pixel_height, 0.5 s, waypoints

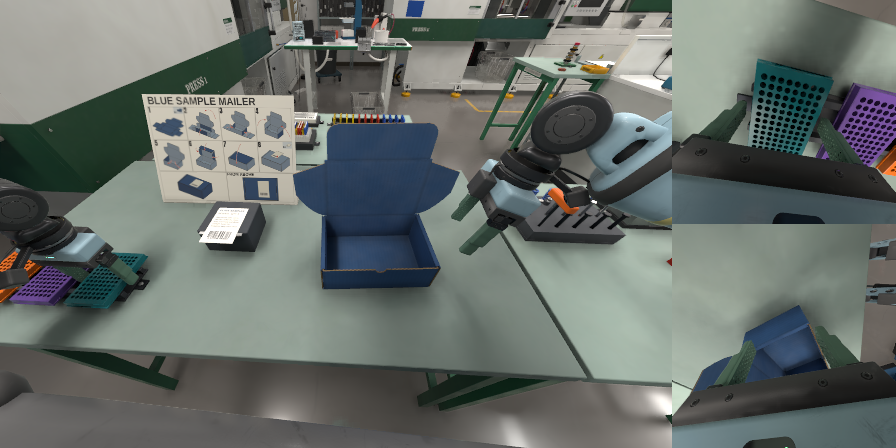R 244 317 289, -25 97 -1, -22 -7 -97, 84. L -496 428 254, 1 100 0, -100 1 5, 99. Base. Head 5 46. Camera 460, 0 72 69, 100 0 0

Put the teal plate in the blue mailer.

R462229144 L105276033500500500492 B500500500
